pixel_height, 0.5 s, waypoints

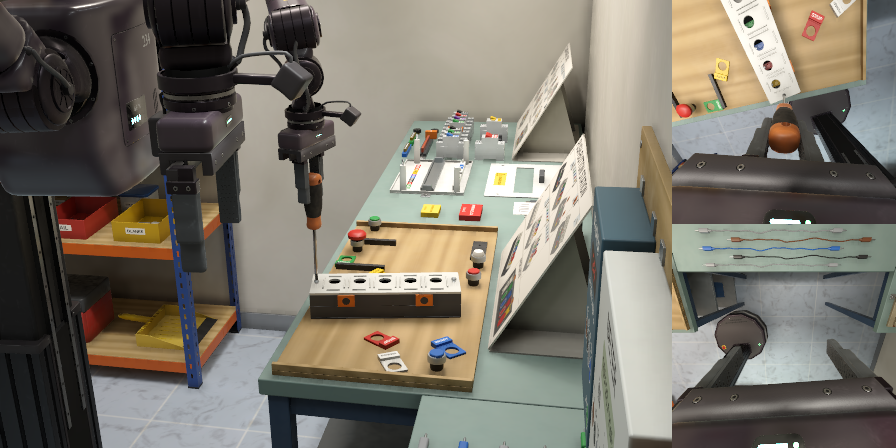R -126 284 742, 0 100 0, -14 0 -99, 110. L -64 478 1420, 1 100 0, -52 0 -85, 31. Base. Camera 711, -1 35 94, 100 4 0

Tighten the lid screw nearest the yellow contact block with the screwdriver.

R212231427 L312194229500635500491 B500500500
